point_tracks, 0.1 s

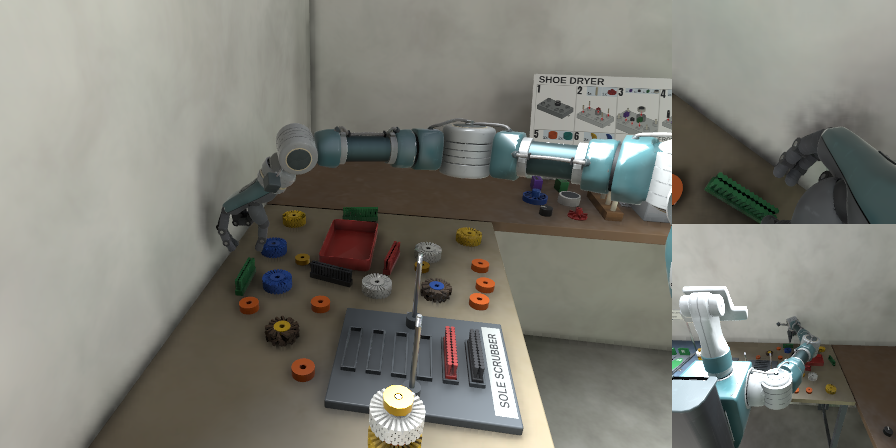R -177 39 930, -1 89 45, -99 -7 13, 37, tips 15 21 124, 24 73 125, 6 73 125, -10 40 66, -22 39 59. Base. Camera 538, 1 -89 -45
0: (239.8, 186.3, 0.876)
1: (258.9, 244.1, 0.926)
2: (231.0, 241.9, 0.933)
3: (0.015, 0.021, 0.124)
4: (0.024, 0.073, 0.125)
5: (0.006, 0.073, 0.125)
6: (-0.010, 0.040, 0.066)
7: (-0.022, 0.039, 0.059)
base: (0.000, 0.000, 0.000)

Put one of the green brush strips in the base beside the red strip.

0: (239.4, 188.7, 0.874)
1: (258.1, 246.3, 0.925)
2: (231.3, 244.2, 0.932)
3: (0.015, 0.024, 0.124)
4: (0.024, 0.071, 0.125)
5: (0.006, 0.070, 0.125)
7: (-0.021, 0.039, 0.059)
